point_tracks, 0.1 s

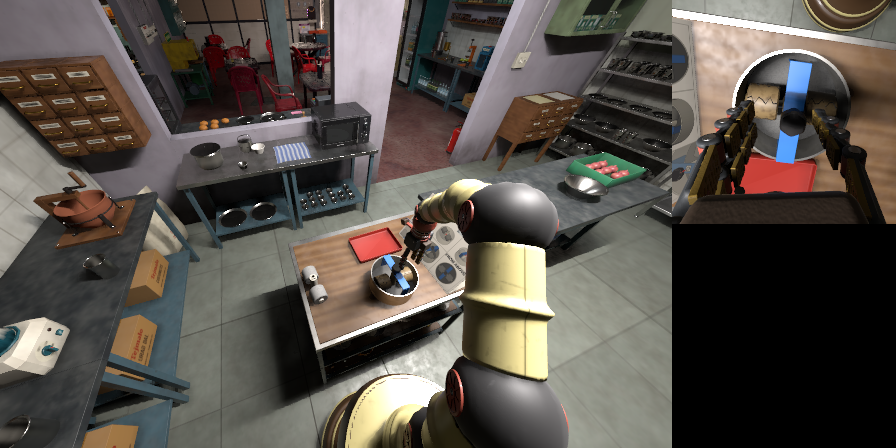R 302 155 922, 1 70 71, -87 36 -34, 63. Base. Camera 1026, 0 -69 -72
0: (415.4, 242.0, 0.837)
1: (415.7, 256.6, 0.937)
2: (400.6, 265.0, 0.908)
base: (0.000, 0.000, 0.000)

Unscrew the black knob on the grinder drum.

0: (409.7, 241.2, 0.867)
1: (411.1, 256.2, 0.964)
2: (394.5, 261.9, 0.943)
